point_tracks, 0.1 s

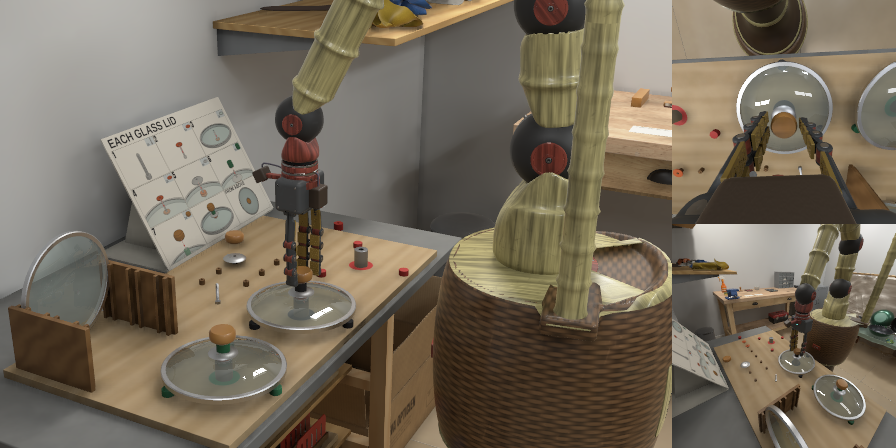R -64 80 1612, -1 93 37, -46 33 -82, 49. Base. Camera 772, 1 -93 -37
0: (298.9, 205.1, 1.567)
1: (308.9, 260.6, 1.640)
2: (289.9, 274.7, 1.583)
base: (0.000, 0.000, 0.000)

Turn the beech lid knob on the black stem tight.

0: (299.1, 205.1, 1.567)
1: (307.1, 262.1, 1.634)
2: (292.2, 273.2, 1.590)
